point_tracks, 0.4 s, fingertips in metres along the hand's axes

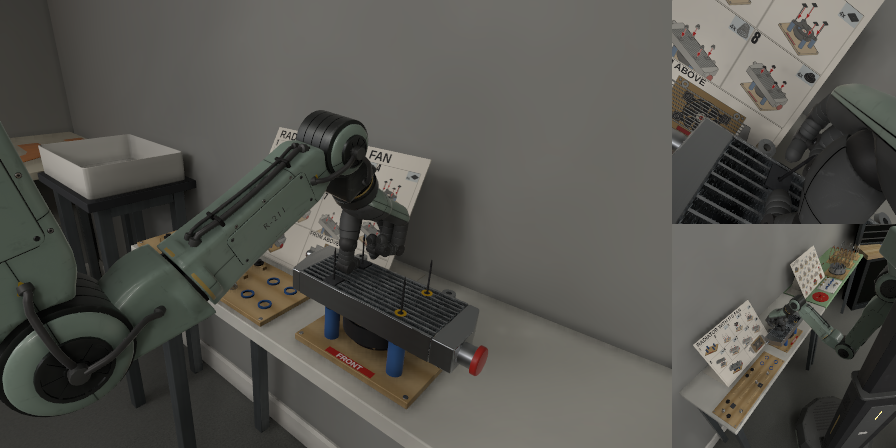R 49 69 709, -7 90 42, 68 -27 68, 19, tips 23 30 128, 23 83 130, 8 53 87, -13 49 78. Base. Camera 445, 4 -92 -39
0: (371.5, 197.8, 0.658)
1: (356.6, 267.9, 0.695)
2: (371.1, 260.1, 0.722)
3 thumb: (0.023, 0.030, 0.128)
4 index: (0.023, 0.083, 0.130)
5 middle: (0.008, 0.053, 0.087)
6 ring: (-0.013, 0.049, 0.078)
base: (0.000, 0.000, 0.000)

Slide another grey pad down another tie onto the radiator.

0: (365.7, 162.8, 0.641)
1: (351.3, 236.5, 0.679)
2: (365.6, 229.9, 0.705)
3 thumb: (0.023, 0.031, 0.128)
4 index: (0.023, 0.082, 0.130)
5 middle: (0.008, 0.053, 0.090)
6 ring: (-0.013, 0.048, 0.079)
